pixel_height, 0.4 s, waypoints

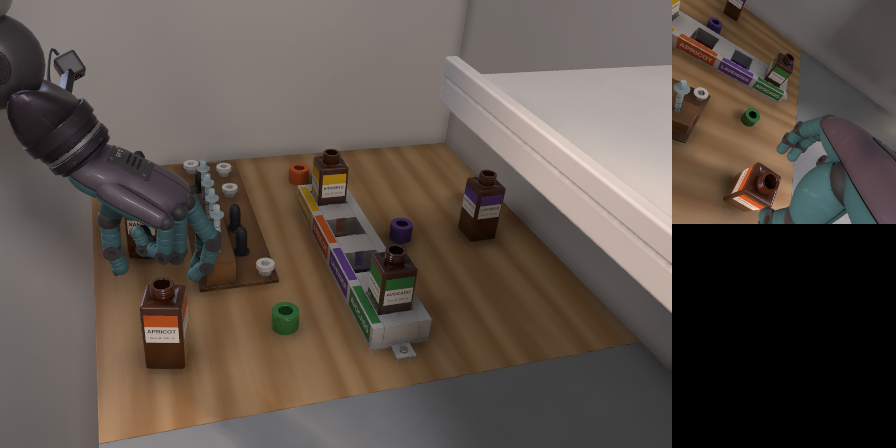R -150 409 558, 0 100 0, 100 0 6, 59, tips 15 10 124, 24 83 125, 7 83 126, -10 41 66, -22 39 59. Base. Camera 534, 4 53 85, 100 -7 0

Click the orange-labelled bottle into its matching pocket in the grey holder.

R162289092501501500501t500500500i500500500m500501500r500500499l500500500 B500500500
